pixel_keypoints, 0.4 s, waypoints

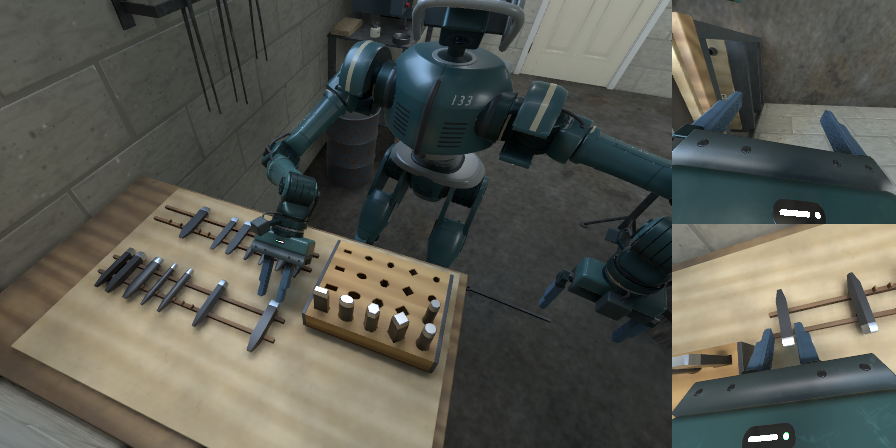R -127 135 661, -26 96 8, -93 -27 24, 29. L 439 168 599, -1 67 74, 85 40 -35, 110. Base. Camera 664, 1 -67 -74

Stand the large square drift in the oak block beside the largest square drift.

R450527517446619516425607515 L785583500 B500500500
